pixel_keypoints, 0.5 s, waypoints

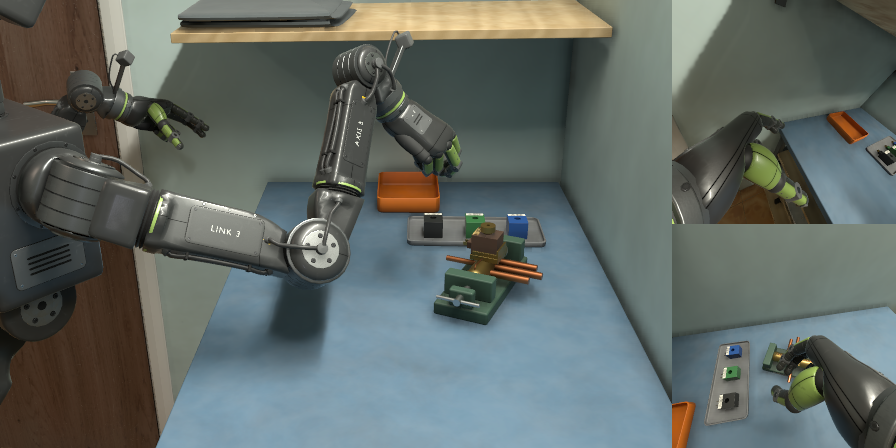R 163 -103 1328, 16 52 84, 84 37 -39, 23, tips 16 28 124, 23 66 124, 6 66 125, -10 40 65, -21 39 59. L -296 -177 1624, 77 63 4, -24 36 -90, 96, tips 15 12 123, 24 -105 124, 6 -106 125, -10 -40 67, -21 -39 59. Base. Camera 653, -3 -92 -40

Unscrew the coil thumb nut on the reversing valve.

R654358514636457481664467473t500497501i500503501m500502501r500501501l500500500 L312313476327412509354371499t500500500i500500500m500500500r500500500l500500500 B500500500
